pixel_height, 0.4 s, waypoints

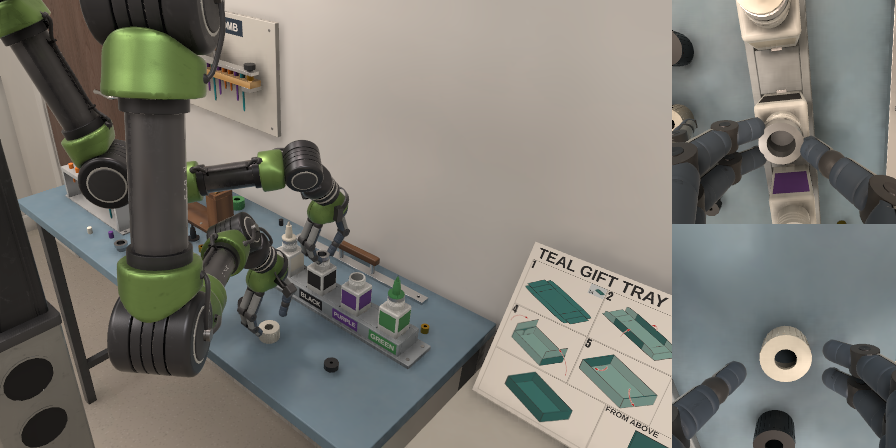R -115 755 906, 0 100 0, -70 0 -72, 56, tips 0 -37 146, 12 37 147, -12 36 147. L -8 670 1026, -6 100 4, 80 3 59, 24, tips 0 20 145, 12 -22 147, -12 -19 146. Base. Camera 804, 1 50 86, 100 -3 0

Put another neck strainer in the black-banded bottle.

R268317049500500500501t500500500i500500500m500500500 L323252131500499500498t500501500i500501500m500501500 B500500500
